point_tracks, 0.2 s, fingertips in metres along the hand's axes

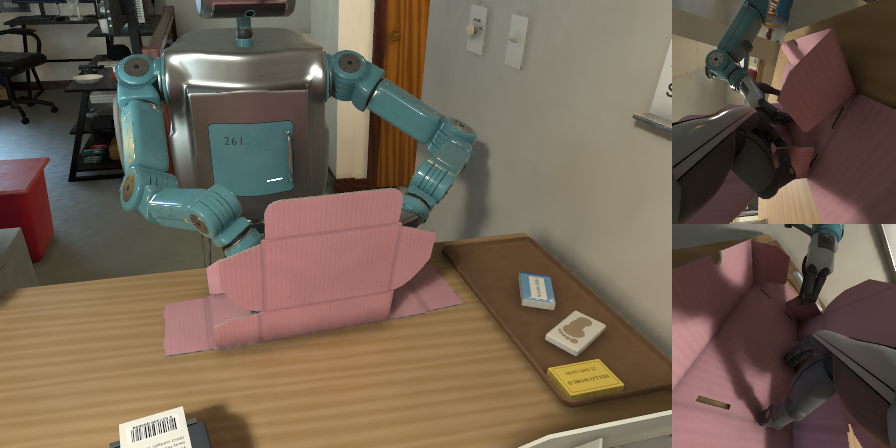R -95 159 927, 0 94 33, 100 2 -3, 79, tips 11 0 124, 19 97 124, 4 92 125. L 78 110 952, -1 99 -11, 95 4 31, 0, tips 16 -38 105, 19 -51 109, 6 -45 63. Base. Camera 593, 1 -88 -47
0: (279.6, 250.2, 0.887)
1: (254.0, 312.1, 0.929)
2: (309.5, 313.3, 0.926)
3 thumb: (0.011, 0.000, 0.124)
4 index: (0.019, 0.097, 0.124)
5 middle: (0.004, 0.092, 0.125)
10: (377.5, 217.8, 0.964)
11: (382.7, 283.2, 0.955)
12: (372.6, 283.1, 0.949)
13 thumb: (0.016, -0.038, 0.105)
14 index: (0.019, -0.051, 0.109)
15 middle: (0.006, -0.045, 0.063)
base: (0.000, 0.000, 0.000)

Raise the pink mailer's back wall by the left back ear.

0: (279.9, 260.9, 0.895)
1: (252.8, 320.2, 0.938)
2: (306.1, 323.2, 0.937)
3 thumb: (0.015, 0.001, 0.125)
4 index: (0.021, 0.094, 0.125)
5 middle: (0.004, 0.091, 0.125)
10: (377.4, 226.0, 0.972)
11: (382.6, 290.9, 0.963)
12: (372.5, 291.0, 0.957)
13 thumb: (0.020, -0.055, 0.094)
14 index: (0.023, -0.033, 0.093)
